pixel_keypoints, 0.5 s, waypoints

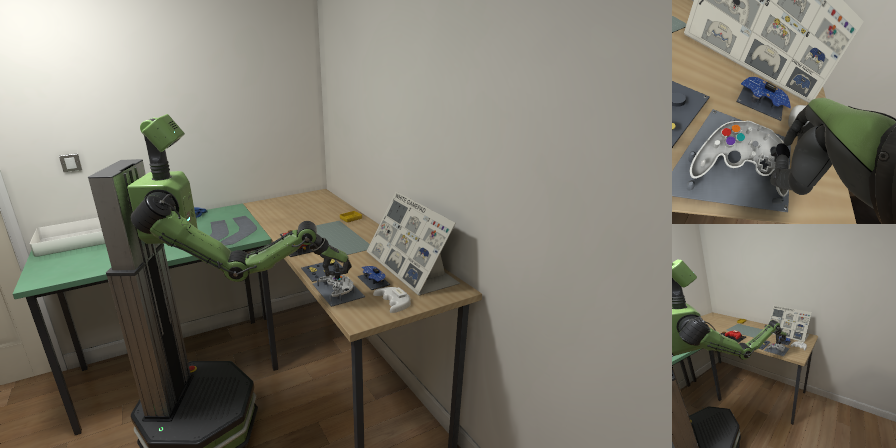R 7 194 1666, 4 92 38, 98 -11 15, 9, tips 18 30 106, 18 63 108, 6 43 69, -10 41 60. Base. Camera 892, -4 -92 -38

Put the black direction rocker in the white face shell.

R500546508499589509504588508t500502499i500497499m500500500r500500500 B500500500
